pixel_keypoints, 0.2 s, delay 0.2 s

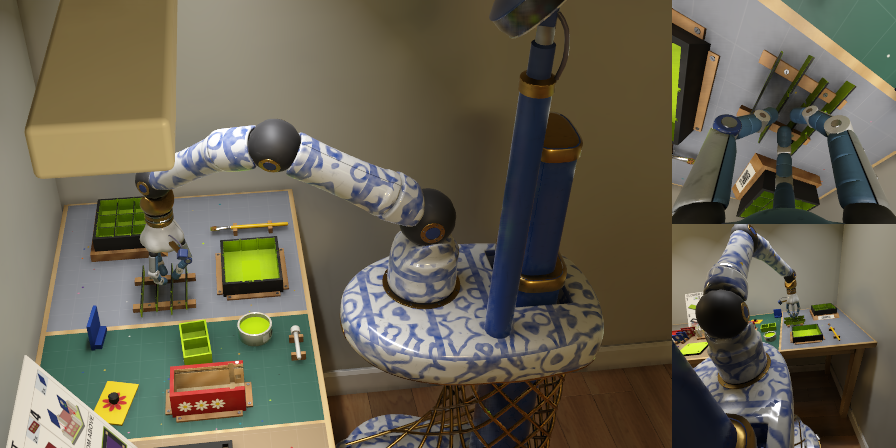R -369 110 1963, -1 79 61, -99 7 -11, 17, tips 0 -16 147, 14 8 147, -14 8 146. Base. Camera 1331, 1 -80 -60

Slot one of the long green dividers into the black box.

R328520509344584508324586508t500500500i500500500m500500500 B500500500
